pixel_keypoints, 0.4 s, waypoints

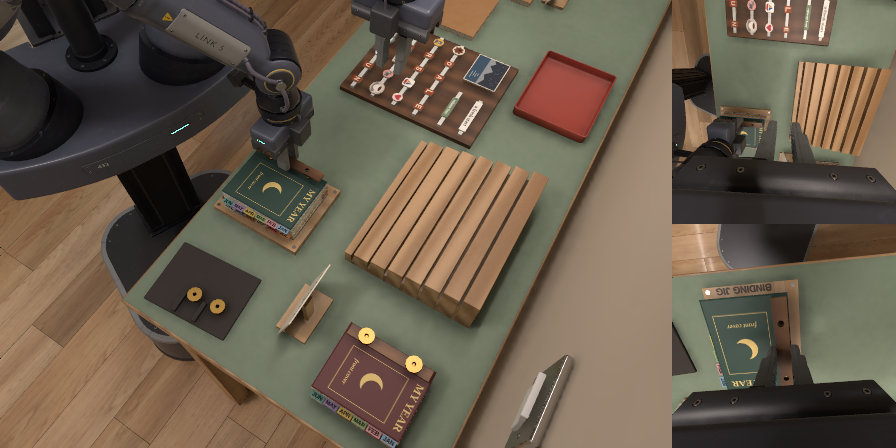R -84 -116 948, 1 49 87, 53 -74 41, 17. L 80 -235 777, 1 49 87, 85 46 -27, 18. Base. Camera 1654, -1 -49 -87

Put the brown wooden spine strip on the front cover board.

R446342515448413517455401510 L562149500566263500543248500 B500500500
